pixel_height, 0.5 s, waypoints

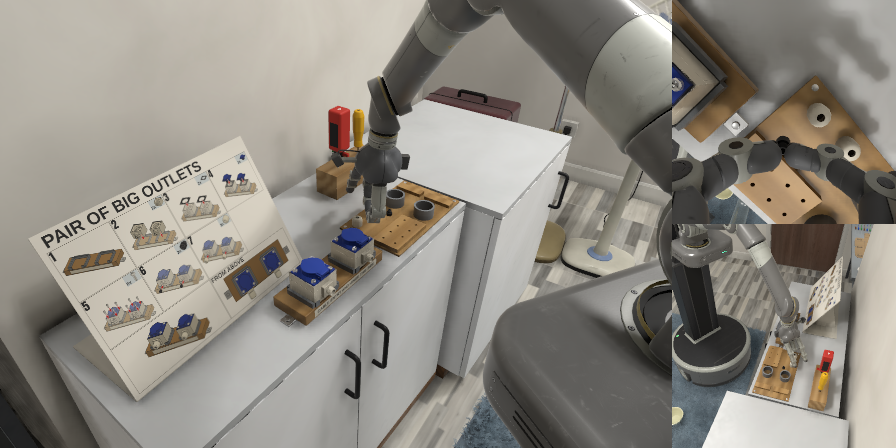R 72 613 898, -11 99 -2, -11 0 99, 2, tips 0 -14 158, 30 110 168, 0 11 161, -30 110 168. Base. Camera 674, 0 58 81, 100 1 0

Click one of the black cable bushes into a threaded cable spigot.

R364209101483457552498t500503498i500498502m500494497r500495503 B500500500
